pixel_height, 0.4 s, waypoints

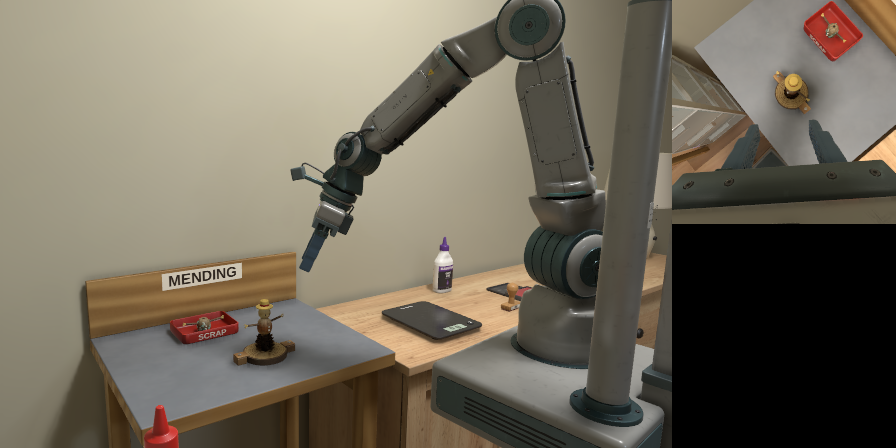R -51 252 977, -41 91 1, 0 -1 100, 59. Base. Camera 462, 0 18 98, 100 -1 0

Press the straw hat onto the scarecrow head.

done
